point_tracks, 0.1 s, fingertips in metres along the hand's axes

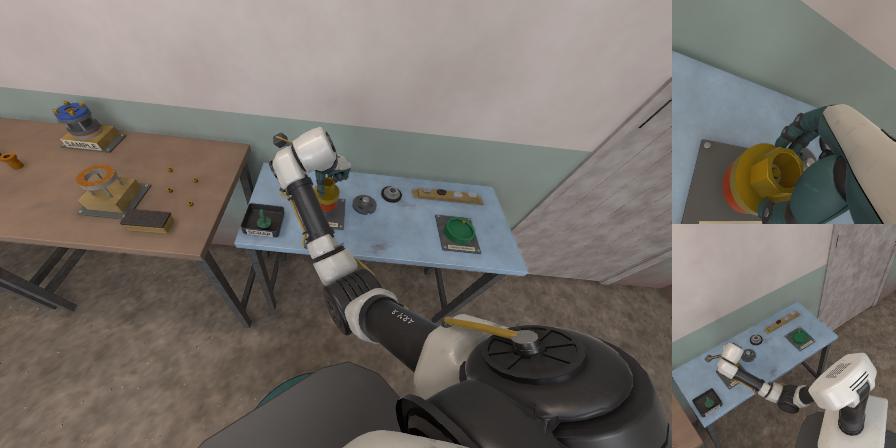R -25 -112 746, -8 61 79, 43 -70 58, 53, tips 15 13 125, 24 80 126, 6 81 126, -10 41 64, -21 39 57. Base. Head -30 45. Camera 656, 8 -60 -80
0: (328.8, 149.5, 0.651)
1: (320.4, 191.9, 0.725)
2: (331.8, 176.6, 0.767)
3 thumb: (0.015, 0.013, 0.125)
4 index: (0.024, 0.080, 0.126)
5 middle: (0.006, 0.081, 0.126)
6 ring: (-0.010, 0.041, 0.064)
7 little: (-0.021, 0.039, 0.057)
base: (0.000, 0.000, 0.000)
head: (-0.525, 0.787)

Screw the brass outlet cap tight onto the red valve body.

0: (329.0, 149.7, 0.651)
1: (326.3, 193.2, 0.724)
2: (326.6, 175.4, 0.768)
4 index: (0.024, 0.081, 0.126)
6 ring: (-0.010, 0.041, 0.066)
7 little: (-0.021, 0.039, 0.058)
